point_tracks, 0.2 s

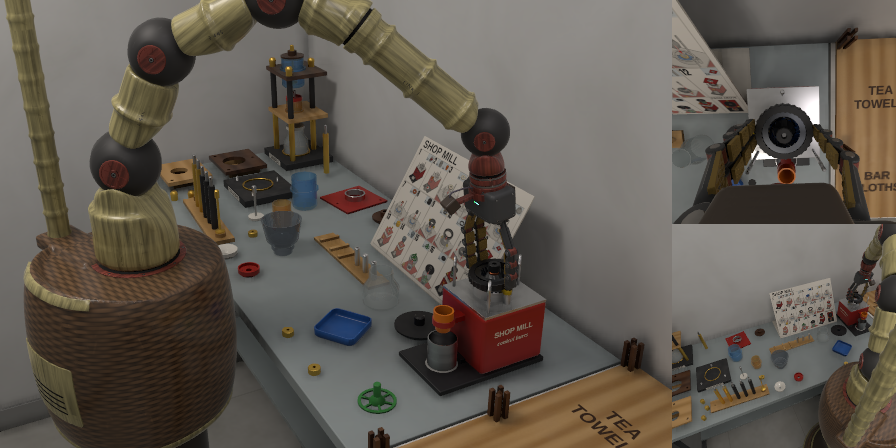R 293 84 1478, 14 86 48, 45 38 -81, 89. Camera 907, -2 -90 -43
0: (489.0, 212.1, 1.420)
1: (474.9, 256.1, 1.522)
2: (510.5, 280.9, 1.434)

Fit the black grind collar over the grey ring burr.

0: (490.8, 211.8, 1.421)
1: (476.4, 257.1, 1.518)
2: (509.0, 280.0, 1.438)
